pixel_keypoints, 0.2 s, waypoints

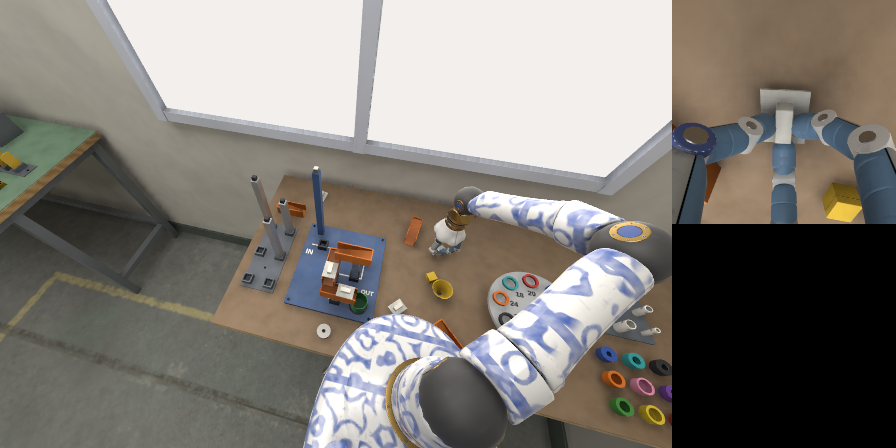R 345 83 903, 0 57 82, 7 82 -57, 12, tips 0 -15 145, 13 7 145, -11 7 145. Base. Camera 814, 0 -57 -82

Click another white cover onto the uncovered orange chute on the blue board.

R614504494601530491602538498t500506498i493496497m506496497 B500500500
